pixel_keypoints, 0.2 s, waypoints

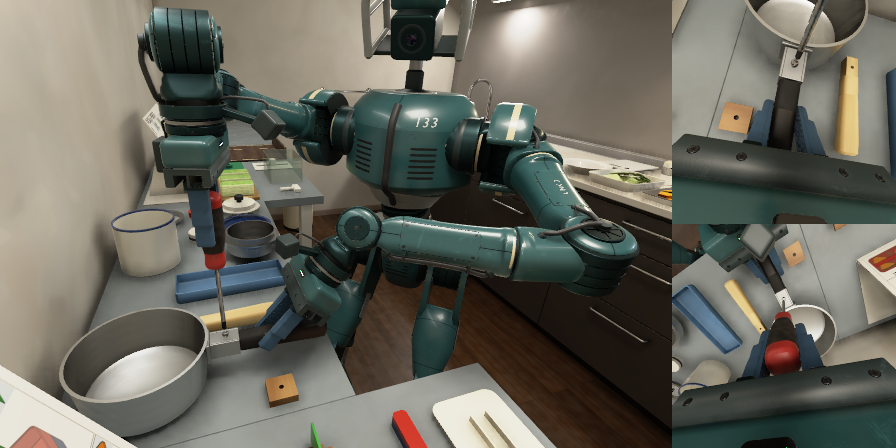R -158 7 456, -3 91 41, 9 41 -91, 29. L -103 163 546, -66 74 9, -33 -40 86, 27. Base. Camera 1280, 3 -91 -40

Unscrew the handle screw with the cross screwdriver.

R362362506380502476368511536 L483573500430654479431668522
